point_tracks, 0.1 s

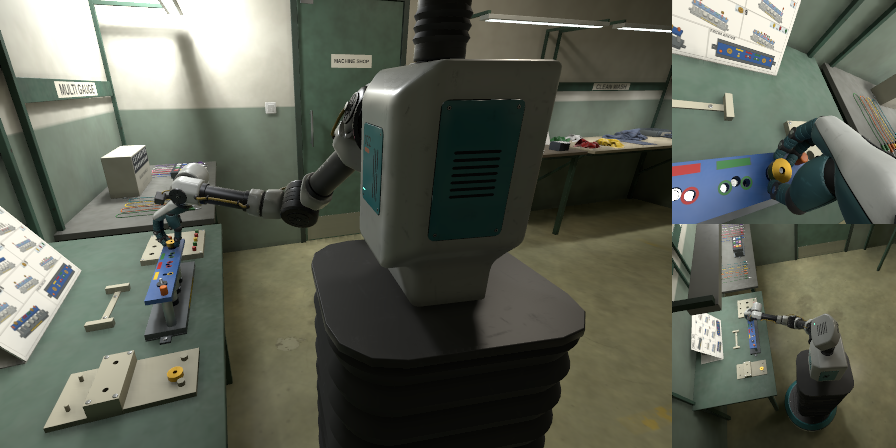R -490 53 1009, 1 93 37, -94 -11 31, 22, tips 16 29 124, 24 66 125, 5 67 125, -10 43 56, -22 42 51. Base. Camera 555, 0 -93 -38
0: (162.7, 202.4, 0.965)
1: (176.3, 241.7, 1.002)
2: (165.1, 239.8, 1.015)
3: (0.016, 0.029, 0.124)
4: (0.024, 0.066, 0.125)
5: (0.005, 0.067, 0.125)
6: (-0.010, 0.043, 0.056)
7: (-0.022, 0.042, 0.051)
base: (0.000, 0.000, 0.000)

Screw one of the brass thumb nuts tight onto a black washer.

0: (162.8, 202.4, 0.965)
1: (179.3, 240.5, 1.010)
2: (162.4, 240.8, 1.009)
3: (0.015, 0.023, 0.124)
4: (0.024, 0.071, 0.125)
5: (0.005, 0.071, 0.125)
7: (-0.021, 0.041, 0.051)
